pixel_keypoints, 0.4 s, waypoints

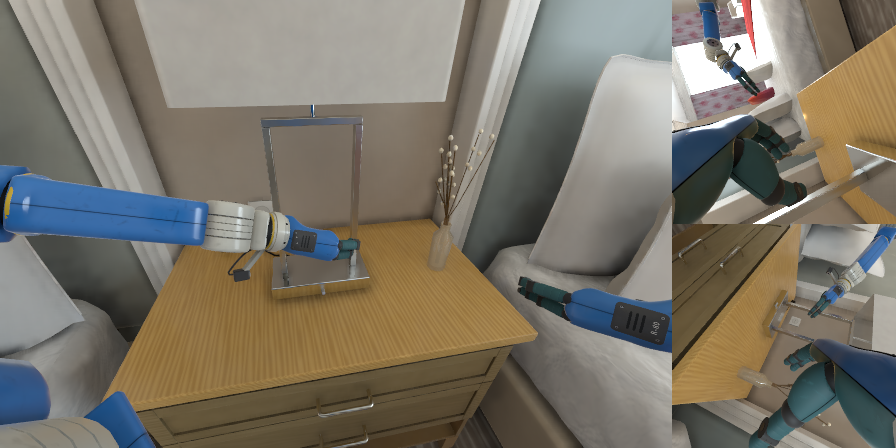R 367 118 413, 33 0 95, -93 -20 32, 96, tips 15 -12 123, 21 106 124, 4 106 125. L -4 40 543, 32 0 95, -93 -20 32, 50, tips 15 -15 125, 21 -80 126, 4 -79 125. Base. Head 22 31. Camera 498, 0 -85 -52

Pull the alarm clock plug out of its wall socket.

R783651500776626500687594500 L473536496481522499514534495t500500500i500500500m500499500 B471452365
